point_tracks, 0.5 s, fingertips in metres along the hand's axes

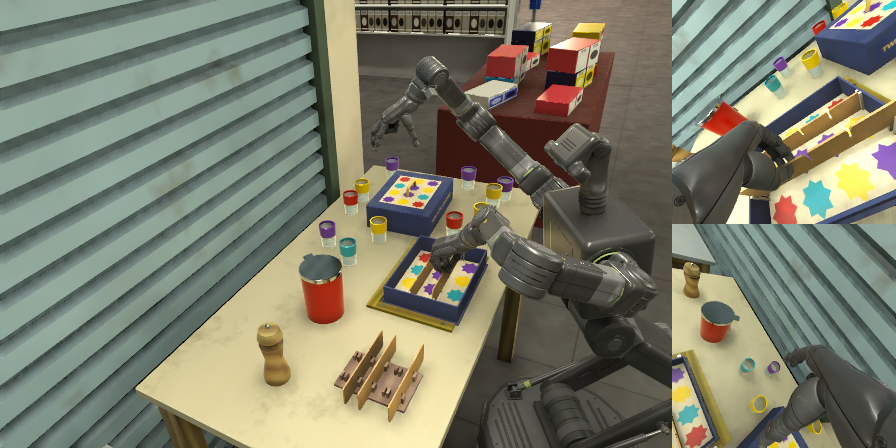R 174 -231 1459, 8 85 52, -100 7 4, 96, tips 15 -12 123, 23 106 124, 6 106 125, -10 40 66, -21 39 60. L 312 126 1427, 5 82 57, 89 22 -40, 0, tips 15 -41 124, 24 -53 126, 5 -54 125, -11 -43 56, -22 -42 51. Base. Camera 970, -8 -85 -52
0: (394.0, 103.6, 1.396)
1: (414.7, 142.2, 1.456)
2: (374.9, 145.2, 1.461)
3 thumb: (0.015, -0.012, 0.123)
4 index: (0.023, 0.106, 0.124)
5 middle: (0.006, 0.106, 0.125)
6 ring: (-0.010, 0.040, 0.066)
7 little: (-0.021, 0.039, 0.060)
10: (448.0, 233.1, 1.359)
11: (448.0, 268.2, 1.423)
12: (441.2, 266.4, 1.431)
13 thumb: (0.015, -0.041, 0.124)
14 index: (0.024, -0.053, 0.126)
15 middle: (0.005, -0.054, 0.125)
16 ring: (-0.011, -0.043, 0.056)
17 little: (-0.022, -0.042, 0.051)
base: (0.000, 0.000, 0.000)

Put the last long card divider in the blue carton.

0: (394.1, 103.6, 1.396)
1: (414.8, 142.1, 1.456)
2: (374.9, 145.2, 1.461)
6 ring: (-0.010, 0.040, 0.067)
10: (447.9, 243.2, 1.376)
11: (447.8, 277.2, 1.440)
12: (440.8, 275.3, 1.448)
13 thumb: (0.017, -0.049, 0.122)
14 index: (0.023, -0.049, 0.124)
15 middle: (0.005, -0.050, 0.123)
16 ring: (-0.010, -0.043, 0.056)
